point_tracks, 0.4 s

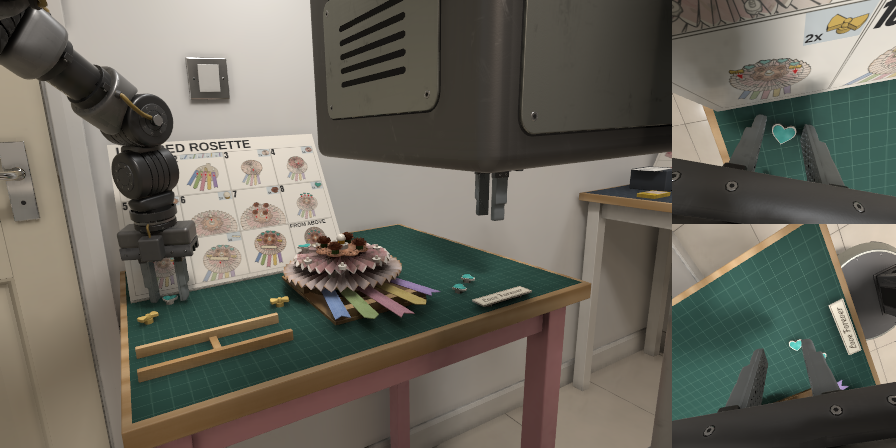R 269 -23 740, 5 97 23, 21 21 -95, 38. L -283 117 718, 5 95 32, 100 -6 5, 38. Base. Camera 279, -5 -97 -22
0: (491.2, 140.1, 0.713)
1: (479.9, 206.9, 0.768)
2: (498.2, 212.9, 0.713)
10: (155.5, 225.2, 0.679)
11: (185.7, 290.8, 0.719)
12: (150.9, 293.2, 0.716)
base: (0.000, 0.000, 0.000)

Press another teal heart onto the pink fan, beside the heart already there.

0: (491.7, 140.1, 0.713)
1: (480.3, 206.9, 0.768)
2: (498.6, 213.0, 0.713)
10: (156.3, 226.4, 0.680)
11: (186.4, 291.8, 0.720)
12: (151.6, 294.2, 0.717)
